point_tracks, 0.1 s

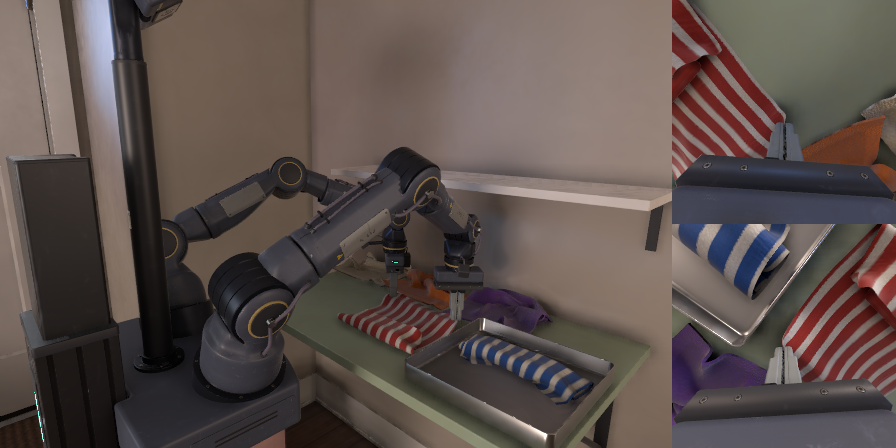R 298 225 1058, 1 98 22, -100 0 7, 1. L 164 193 1215, 1 98 22, 7 -22 97, 2. Base. Camera 489, -1 -98 -22
0: (457.4, 267.6, 1.032)
1: (459.3, 313.7, 1.057)
2: (450.5, 313.5, 1.059)
10: (393.2, 250.1, 1.189)
11: (392.0, 289.1, 1.225)
12: (392.5, 291.9, 1.204)
base: (0.000, 0.000, 0.000)

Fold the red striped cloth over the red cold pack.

0: (455.7, 258.4, 1.020)
1: (457.4, 305.2, 1.046)
2: (448.8, 305.0, 1.047)
10: (391.3, 241.9, 1.176)
11: (390.1, 281.6, 1.213)
12: (390.5, 284.2, 1.193)
